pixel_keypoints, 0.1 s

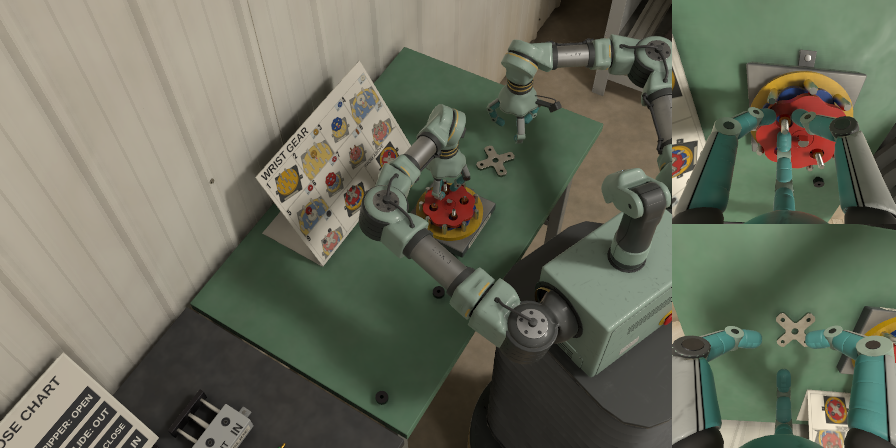R 444 -238 1985, 11 56 82, -84 50 -22, 53, tips 0 -35 136, 30 17 136, -30 17 136. L 267 -90 1959, 11 54 83, 99 -7 -8, 22, tips 0 19 146, 17 -10 147, -17 -10 146. Base. Camera 1676, -11 -56 -82

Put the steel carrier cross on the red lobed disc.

R676311505685349505660371504t500500500i500500500m500500500 L607390488615434489600436489t500500500i500500500m500500500 B500500500
